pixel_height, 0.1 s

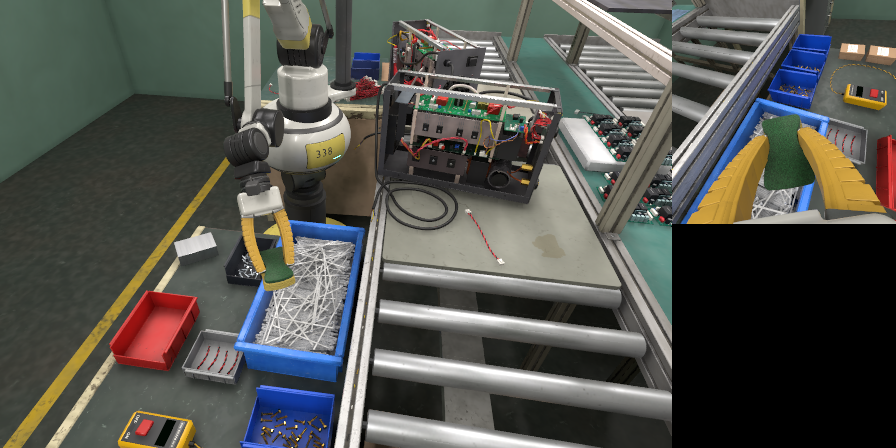R -127 604 600, 23 76 -60, -93 0 -36, 42. Camera 824, 0 63 78, 100 0 0

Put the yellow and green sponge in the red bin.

R249272204500513500498
